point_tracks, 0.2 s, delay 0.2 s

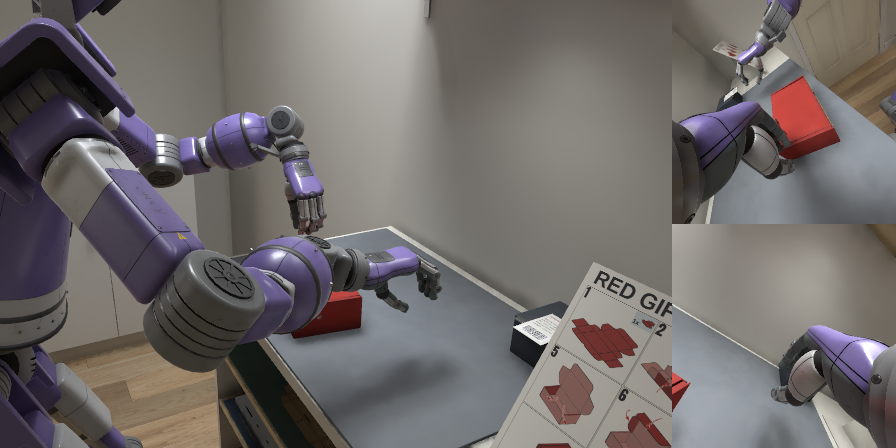R 129 122 996, 48 69 54, 77 -63 13, 30, tips 15 25 124, 21 69 125, 4 69 125, -13 70 122. L -76 5 1257, -2 93 38, -48 -34 81, 20, tips 15 -29 124, 21 -64 126, 4 -65 126, -12 -65 122. Base. Camera 1411, 2 -93 -37
0: (380.5, 247.6, 0.931)
1: (400.9, 305.0, 0.993)
2: (423.0, 285.8, 0.999)
3: (0.015, 0.025, 0.124)
4: (0.021, 0.069, 0.125)
5: (0.004, 0.069, 0.125)
6: (-0.013, 0.070, 0.122)
10: (299.4, 170.9, 1.212)
11: (295.3, 222.0, 1.273)
12: (303.5, 228.5, 1.241)
13: (0.015, -0.029, 0.124)
14: (0.021, -0.064, 0.126)
15: (0.004, -0.065, 0.126)
16: (-0.012, -0.065, 0.122)
base: (0.000, 0.000, 0.000)

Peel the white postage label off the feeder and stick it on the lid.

0: (432.0, 276.0, 0.892)
1: (456.3, 328.5, 0.957)
2: (477.3, 305.8, 0.961)
3: (0.015, 0.024, 0.124)
6: (-0.013, 0.069, 0.122)
10: (299.6, 170.9, 1.212)
11: (295.4, 222.0, 1.273)
12: (303.6, 228.5, 1.241)
13: (0.015, -0.029, 0.125)
